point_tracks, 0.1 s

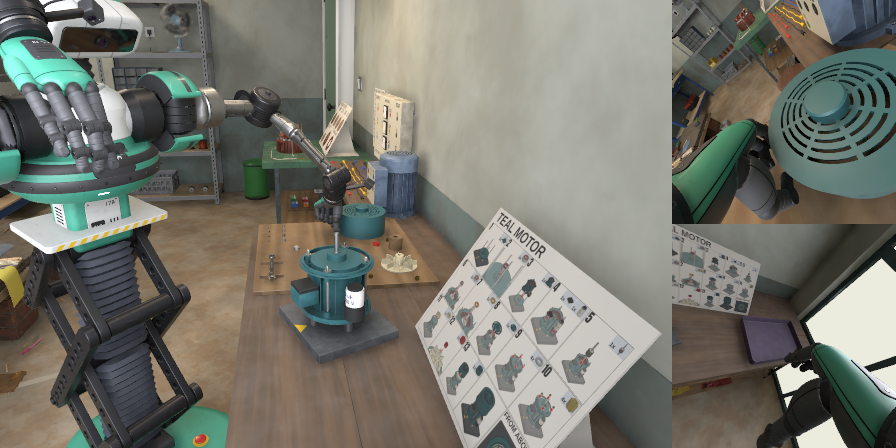R -312 -86 557, 0 94 35, 80 21 -56, 96, tips 15 -12 123, 21 106 124, 4 106 125, -13 107 122, -28 104 102. L -8 20 1423, 0 94 35, 24 34 -91, 10, tips 18 -29 107, 17 -65 108, 7 -43 74, -10 -40 66, -22 -39 60. Base. Camera 539, 0 -94 -35
0: (60.7, 48.1, 0.515)
1: (59.3, 147.2, 0.590)
2: (105.5, 159.1, 0.525)
3: (0.015, -0.012, 0.123)
4: (0.021, 0.106, 0.124)
5: (0.004, 0.106, 0.125)
6: (-0.013, 0.107, 0.122)
7: (-0.028, 0.104, 0.102)
10: (332.4, 192.7, 1.381)
11: (333.6, 231.2, 1.409)
12: (331.3, 227.7, 1.436)
13: (0.018, -0.029, 0.107)
14: (0.017, -0.065, 0.108)
15: (0.007, -0.043, 0.074)
16: (-0.010, -0.040, 0.066)
17: (-0.022, -0.039, 0.060)
base: (0.000, 0.000, 0.000)

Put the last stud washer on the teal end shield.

10: (332.4, 196.9, 1.385)
11: (333.6, 235.1, 1.413)
12: (331.3, 231.7, 1.441)
13: (0.017, -0.029, 0.107)
14: (0.017, -0.066, 0.108)
17: (-0.021, -0.039, 0.060)
